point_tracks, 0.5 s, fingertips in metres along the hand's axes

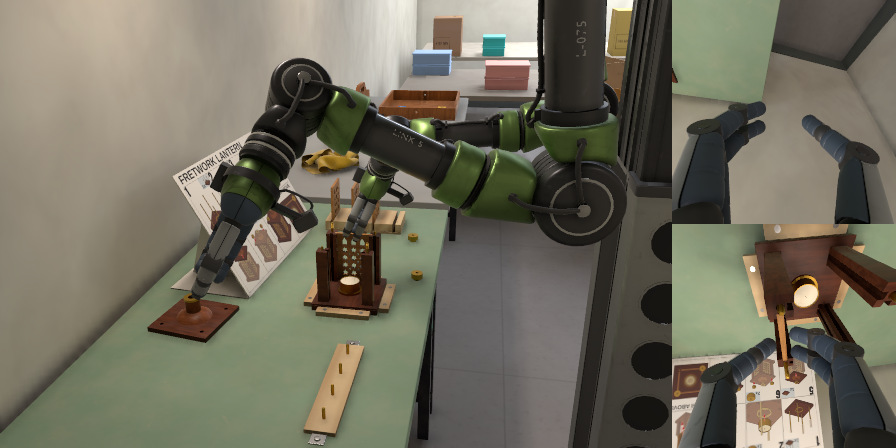R 38 14 1355, -37 86 36, -19 31 -93, 15, tips 0 -17 145, 12 15 146, -12 15 146. L -151 61 754, -47 84 28, -3 30 -95, 40, tips 0 29 145, 12 -28 146, -12 -28 146. Base. Camera 1441, -3 -93 -38
0: (375.4, 179.5, 1.312)
1: (354.2, 226.9, 1.371)
2: (351.5, 232.1, 1.339)
3 thumb: (0.000, -0.017, 0.145)
4 index: (0.012, 0.015, 0.146)
5 middle: (-0.012, 0.015, 0.146)
10: (250.1, 187.8, 0.720)
11: (200.5, 284.9, 0.725)
12: (211.8, 265.9, 0.782)
13 thumb: (0.000, 0.029, 0.145)
14 index: (0.012, -0.028, 0.146)
15 middle: (-0.012, -0.028, 0.146)
base: (0.000, 0.000, 0.000)

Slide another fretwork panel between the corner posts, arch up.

0: (377.4, 140.9, 1.342)
1: (361.1, 184.9, 1.421)
2: (350.7, 189.0, 1.389)
3 thumb: (0.000, -0.020, 0.145)
4 index: (0.012, 0.018, 0.146)
5 middle: (-0.012, 0.019, 0.147)
10: (250.2, 187.8, 0.720)
11: (200.6, 285.0, 0.725)
12: (212.0, 265.9, 0.782)
